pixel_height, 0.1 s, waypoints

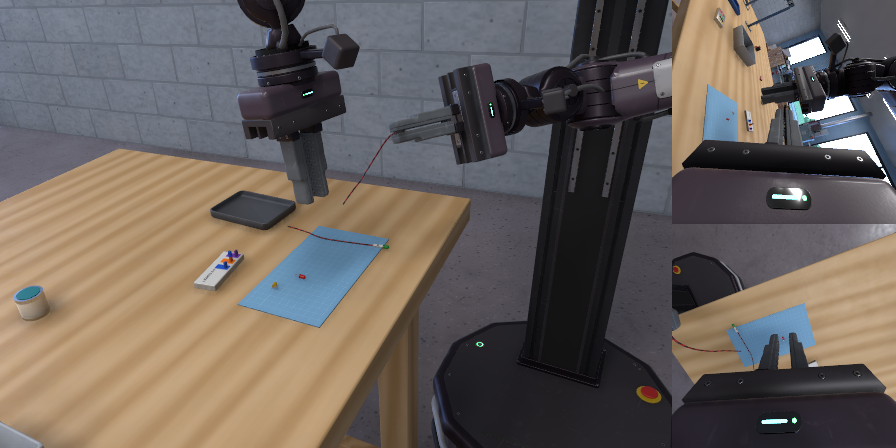R -45 250 546, 11 99 -13, -65 -3 -76, 14. L 64 207 598, -93 3 -37, -17 -91 37, 2. Camera 390, -3 48 88, 100 7 0

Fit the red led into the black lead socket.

R307202121503491504500 L401130183500500499498
